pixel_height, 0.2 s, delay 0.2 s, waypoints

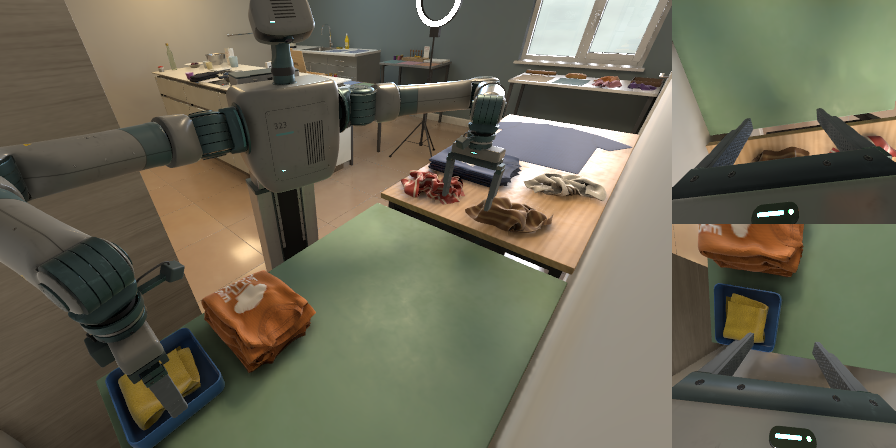R -312 500 275, -6 100 5, 72 8 -69, 110. L 373 481 804, -1 100 0, -71 -1 70, 120. Base. Camera 699, -2 57 82, 100 4 0

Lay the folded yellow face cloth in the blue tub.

R178392228501500501515 L466194232500500498508 B500499500
